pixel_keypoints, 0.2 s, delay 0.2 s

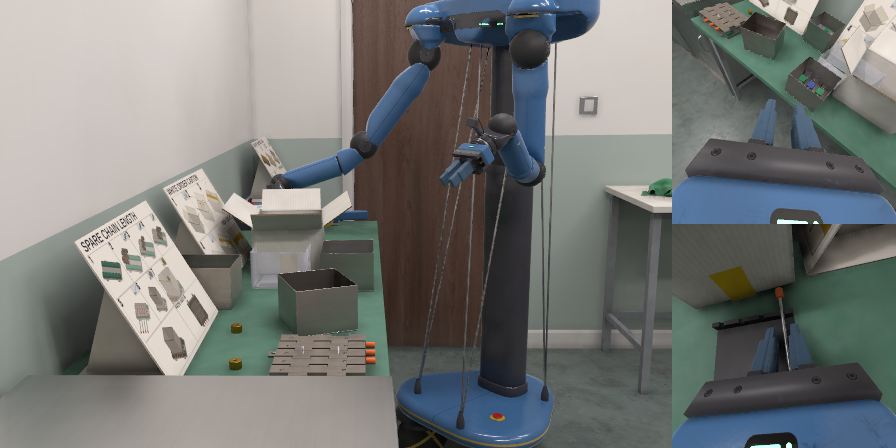R -199 36 2314, -3 78 -63, -100 0 6, 19. L 294 -113 1818, -69 65 -31, -53 -16 83, 25. Base. Camera 512, -1 -98 -19

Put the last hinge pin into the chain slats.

R442474500442516500436515500 L641390500 B500500500
